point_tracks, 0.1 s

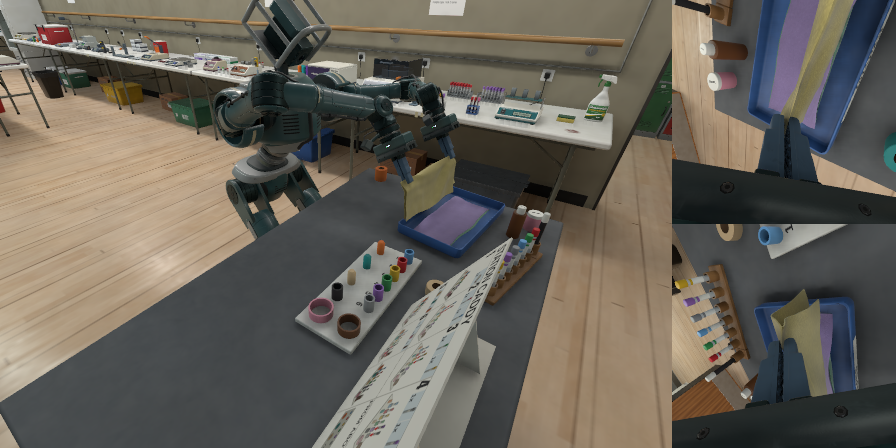R 202 -126 948, 41 90 15, -62 16 77, 2. L 375 -226 1104, 41 90 14, -62 15 77, 3. Base. Camera 1333, 1 -84 -55
0: (390.0, 138.5, 0.931)
1: (409.4, 177.3, 0.940)
2: (403.2, 179.4, 0.957)
10: (435.7, 119.8, 1.086)
11: (445.9, 155.4, 1.113)
12: (452.0, 153.3, 1.095)
base: (0.000, 0.000, 0.000)

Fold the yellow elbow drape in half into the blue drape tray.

0: (380.9, 137.3, 0.929)
1: (399.1, 176.8, 0.942)
2: (392.9, 178.5, 0.959)
10: (427.7, 118.9, 1.086)
11: (436.7, 154.9, 1.115)
12: (443.3, 152.7, 1.097)
